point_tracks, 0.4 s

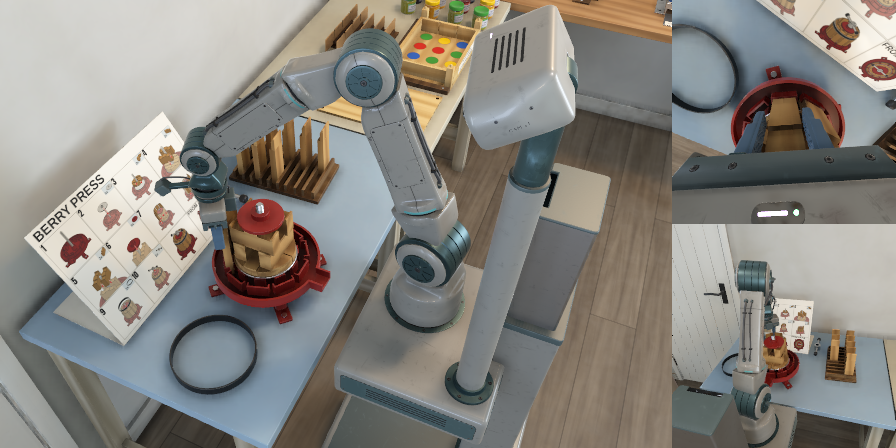R -242 21 1325, -1 68 73, -19 -72 67, 44. Base. Camera 1146, 0 -68 -73
0: (209.5, 191.5, 1.237)
1: (218.7, 244.8, 1.304)
2: (216.4, 222.1, 1.346)
base: (0.000, 0.000, 0.000)

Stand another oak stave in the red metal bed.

0: (199.4, 173.1, 1.228)
1: (208.7, 227.7, 1.295)
2: (207.6, 205.3, 1.338)
